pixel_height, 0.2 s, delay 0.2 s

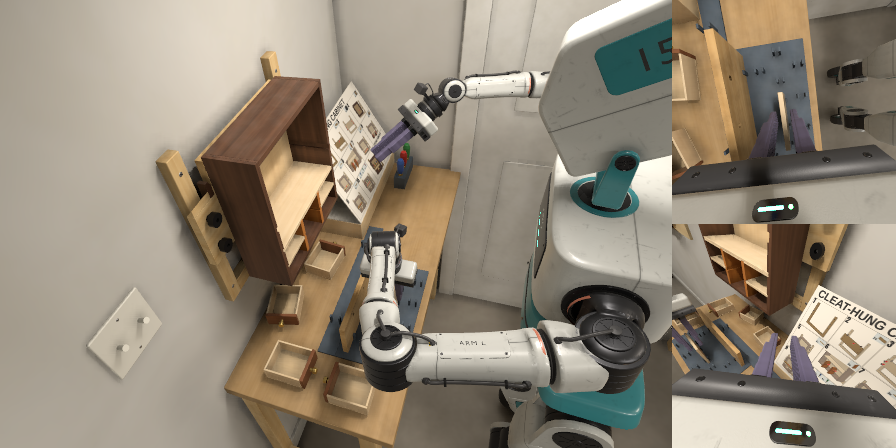R 39 731 1001, -81 53 -26, -31 0 95, 24. L 46 951 674, 7 98 20, 94 0 -34, 24. Base. Camera 1040, -8 70 71, 99 11 0

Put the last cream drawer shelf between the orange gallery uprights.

L392295080500501500476 B500500500
